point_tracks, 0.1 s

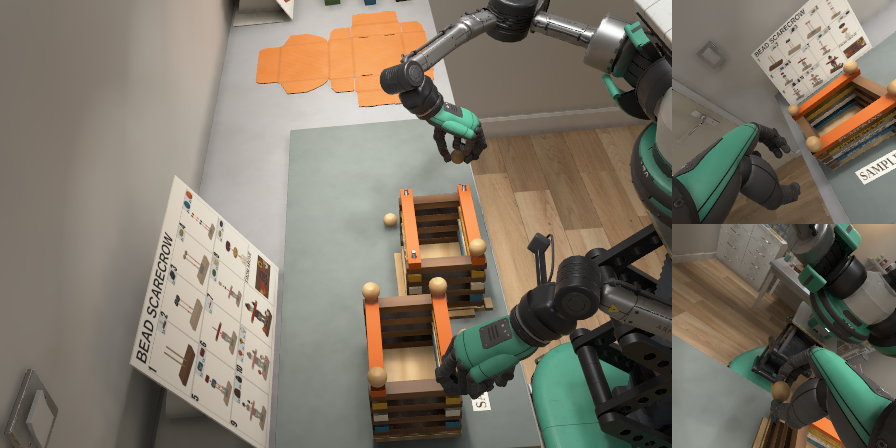R 240 -135 1417, 10 73 68, 100 -7 -7, 22, tips 15 27 124, 24 64 125, 6 64 125, -10 42 56, -22 42 51. L 195 214 985, 10 73 68, 100 -9 -5, 44, tips 15 -17 125, 24 -76 125, 6 -77 125, -10 -40 66, -22 -39 59. Base. Camera 1886, -10 -74 -67
0: (458.2, 102.8, 1.336)
1: (446.5, 155.1, 1.419)
2: (467.9, 153.5, 1.416)
3: (0.015, 0.027, 0.124)
4: (0.024, 0.064, 0.125)
5: (0.006, 0.064, 0.125)
6: (-0.010, 0.042, 0.056)
7: (-0.022, 0.042, 0.051)
10: (481.5, 324.0, 0.904)
11: (501.4, 377.8, 0.984)
12: (454.3, 381.4, 0.987)
13: (0.015, -0.017, 0.125)
14: (0.024, -0.076, 0.125)
15: (0.006, -0.077, 0.125)
16: (-0.010, -0.040, 0.066)
17: (-0.022, -0.039, 0.059)
base: (0.000, 0.000, 0.000)

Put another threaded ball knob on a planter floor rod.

0: (463.1, 110.8, 1.278)
1: (454.9, 165.8, 1.357)
2: (468.2, 162.0, 1.361)
3: (0.017, 0.042, 0.120)
4: (0.023, 0.057, 0.123)
5: (0.006, 0.057, 0.122)
6: (-0.011, 0.042, 0.056)
7: (-0.021, 0.042, 0.051)
10: (481.8, 324.2, 0.904)
11: (501.7, 377.8, 0.984)
12: (454.6, 381.4, 0.987)
13: (0.015, -0.016, 0.124)
16: (-0.010, -0.040, 0.065)
17: (-0.021, -0.039, 0.059)
